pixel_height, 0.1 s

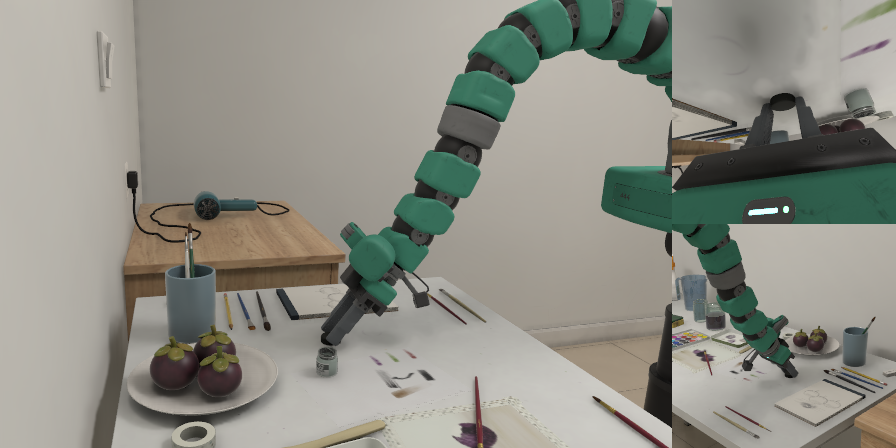R 5 367 832, -60 79 -14, 22 0 -97, 32. Camera 385, 1 22 98, 100 -3 0

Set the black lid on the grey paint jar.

R332329020499500501490
